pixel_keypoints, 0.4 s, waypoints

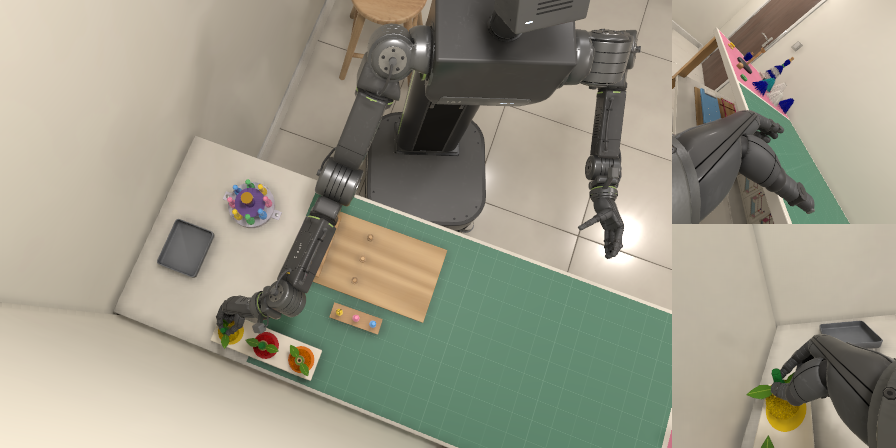R -265 253 1279, -39 77 51, -83 -53 16, 1, tips 13 31 104, 13 51 105, 5 37 60, -8 34 53, -18 33 48. L 649 40 1318, -67 70 -25, -74 -67 8, 81, tips 13 10 103, 18 -89 104, 3 -89 105, -11 -90 102, -24 -88 86. Base. Camera 1384, -2 -21 -98

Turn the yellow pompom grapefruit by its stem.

R405603497391658497387653496t500506498i501493498m500500496r500500498l501500497 L784473500 B500500500
